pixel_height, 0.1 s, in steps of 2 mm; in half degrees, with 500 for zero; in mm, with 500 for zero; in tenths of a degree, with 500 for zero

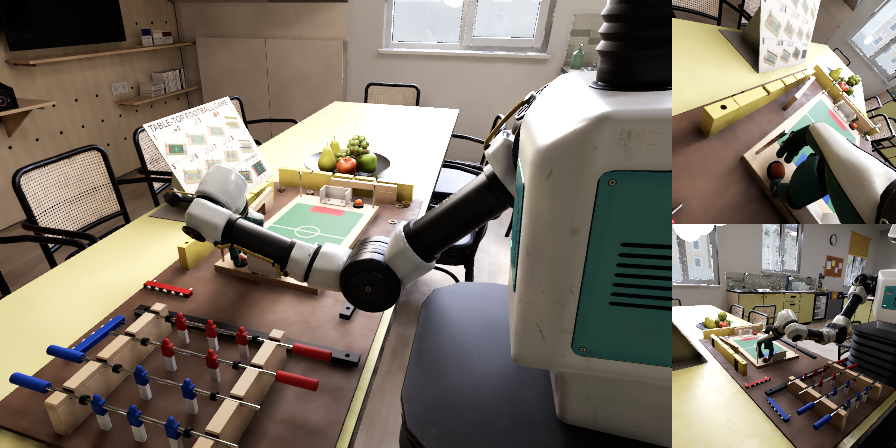R -209 483 821, 0 100 0, 5 0 100, 31, tips 14 24 124, 24 70 126, 6 70 125, -10 41 63, -21 39 57. Base. Camera 1286, 0 45 90, 100 0 0

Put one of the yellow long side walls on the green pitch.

R237246411500500500501t500500500i500500500m500500500r500500502l500500501 B500500500
